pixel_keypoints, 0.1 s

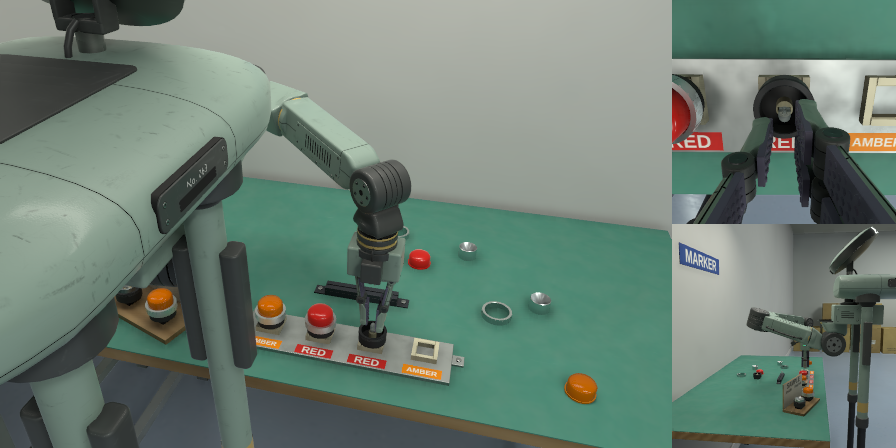R 62 154 968, -1 85 52, 97 14 -20, 15. Base. Camera 716, 1 -85 -52

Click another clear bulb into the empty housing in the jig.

R539547500530632499542636502 B500500500
